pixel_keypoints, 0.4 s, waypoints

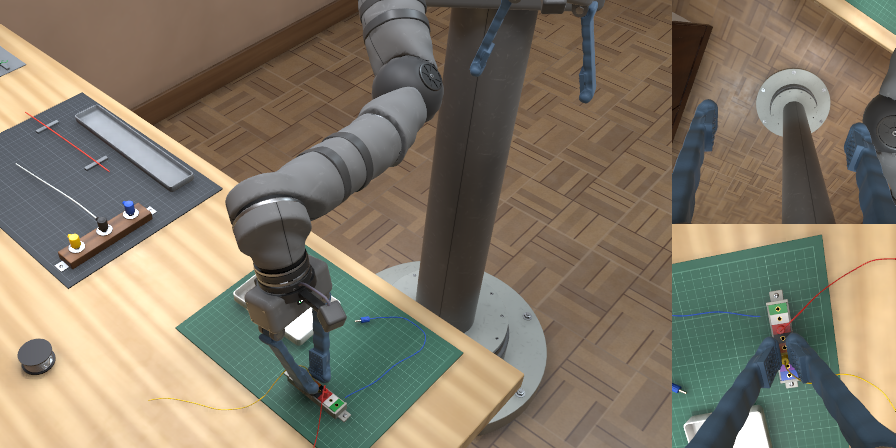R -30 194 1012, 18 82 55, -68 51 -53, 6. L 248 -186 1005, -1 71 70, -92 -29 28, 124. Camera 879, 1 -72 -70

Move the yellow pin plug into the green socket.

R457596477483701476472714479 L713151500
